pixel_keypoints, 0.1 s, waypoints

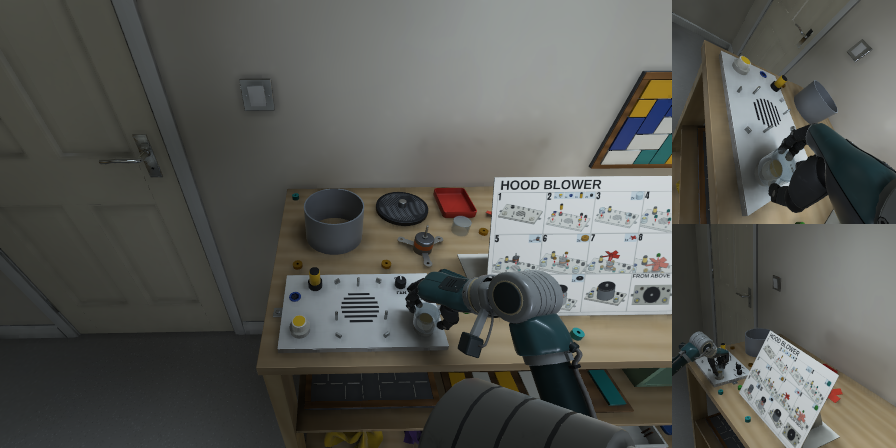R 185 182 643, 3 65 76, -72 -52 47, 42, tips 14 19 124, 24 77 126, 6 75 125, -10 43 56, -22 42 51. Base. Head -46 40. Camera 1493, 0 -77 -64

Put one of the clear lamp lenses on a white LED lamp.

R603593506600648511581625500t502520496i498487498m500493498r500500500l500500500 B500500500
